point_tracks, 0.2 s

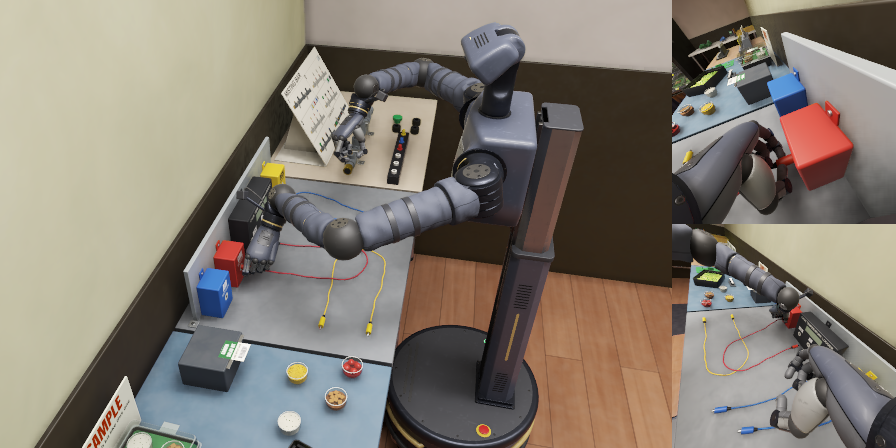R 51 -184 1766, 22 93 29, -84 33 -43, 14, tips 17 26 107, 17 68 107, 6 44 74, -10 40 66, -21 39 60. L -238 126 1626, -33 71 62, 17 -60 78, 0, tips 15 -36 104, 18 -58 108, 6 -45 63, -10 -43 55, -22 -42 50. Base. Camera 1985, 0 -79 -61
0: (343.7, 120.2, 1.732)
1: (357.3, 158.6, 1.773)
2: (347.7, 161.9, 1.758)
3: (0.017, 0.026, 0.107)
4: (0.017, 0.068, 0.107)
5: (0.006, 0.044, 0.074)
6: (-0.010, 0.040, 0.066)
7: (-0.021, 0.039, 0.060)
10: (258.3, 238.7, 1.551)
11: (248.0, 267.1, 1.633)
12: (245.9, 272.0, 1.618)
13: (0.015, -0.036, 0.104)
14: (0.018, -0.058, 0.108)
15: (0.006, -0.045, 0.063)
16: (-0.010, -0.043, 0.055)
17: (-0.022, -0.042, 0.050)
base: (0.000, 0.000, 0.000)

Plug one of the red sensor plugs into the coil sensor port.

0: (343.2, 120.3, 1.733)
1: (356.8, 158.7, 1.774)
2: (347.2, 162.0, 1.759)
3: (0.017, 0.027, 0.106)
7: (-0.020, 0.039, 0.060)
10: (258.2, 238.5, 1.552)
11: (248.2, 266.6, 1.635)
12: (245.8, 272.2, 1.618)
13: (0.015, -0.033, 0.104)
14: (0.018, -0.059, 0.107)
16: (-0.010, -0.043, 0.056)
17: (-0.021, -0.042, 0.051)
base: (0.000, 0.000, -0.001)
